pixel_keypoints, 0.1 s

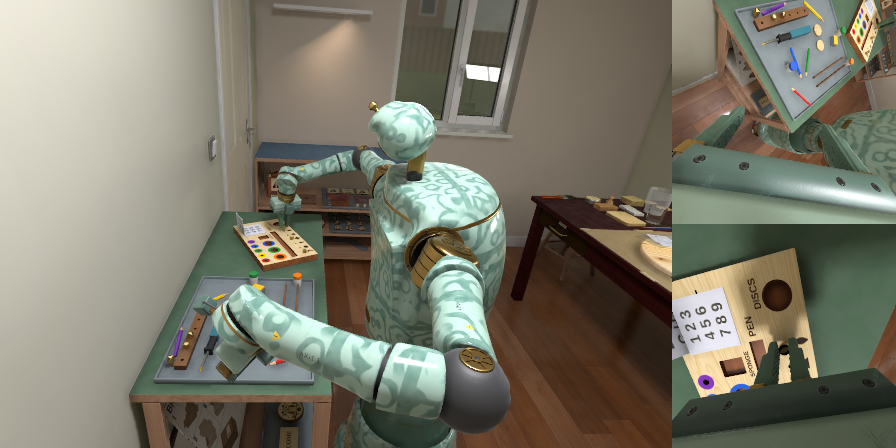R -208 0 1609, -15 81 57, 87 -17 47, 14. L -145 226 727, -13 47 87, 65 -63 43, 105. Base. Camera 735, 6 -91 -41

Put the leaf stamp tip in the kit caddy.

R450462500445499502450498499 L415662500 B500500500
